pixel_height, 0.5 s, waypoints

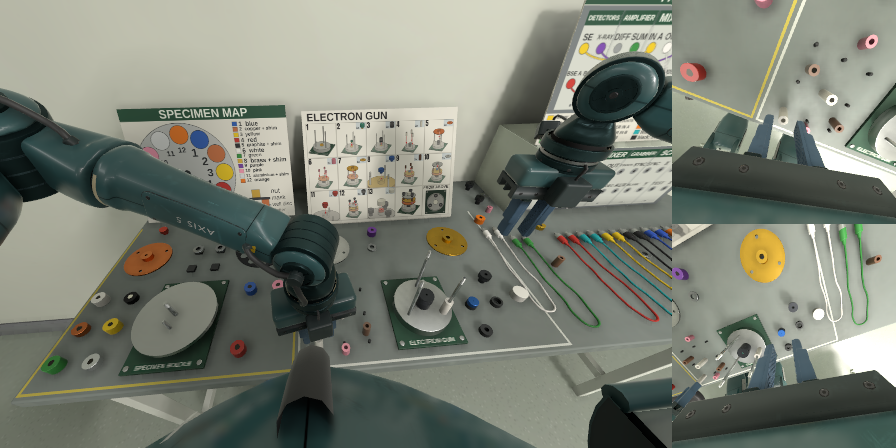R 303 274 290, 0 100 0, 100 0 -7, 23. L -31 403 171, 0 100 0, 96 0 28, 30. Base. Camera 464, 0 68 74, 100 0 0

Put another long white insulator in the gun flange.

R515226190 L317336043
